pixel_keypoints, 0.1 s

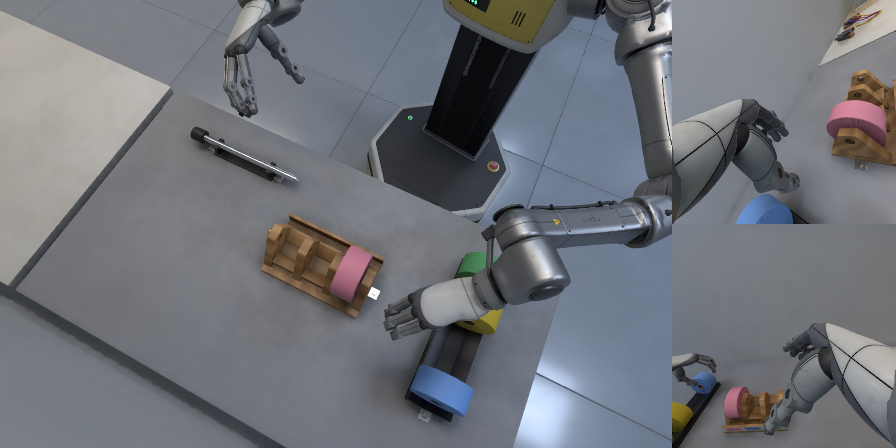R -106 -233 754, 44 81 40, -67 59 -45, 104, tips 9 -10 133, 25 112 135, 7 113 135, -11 113 131. L 135 163 773, -26 45 86, 92 -15 36, 61, tips 12 -12 134, 25 -90 136, 7 -90 136, -11 -90 131. Base. Camera 1734, 1 -38 -92

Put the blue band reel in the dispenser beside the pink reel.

R404200500 L621636484601643491568668489t500500500i500500500m500500500r500500500 B500500500
